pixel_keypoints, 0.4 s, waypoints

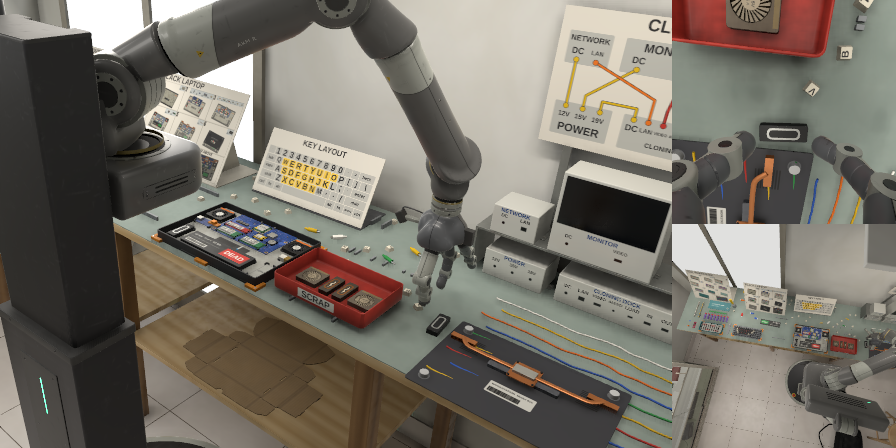R 203 130 1280, -6 89 44, 56 -34 75, 54, tips 0 -40 176, 30 124 157, 0 38 178, -30 124 157. Base. Camera 768, 6 -89 -45

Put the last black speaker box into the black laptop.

R615526495599614494616589497t500499500i500500500m500500500r500500500 B500500500
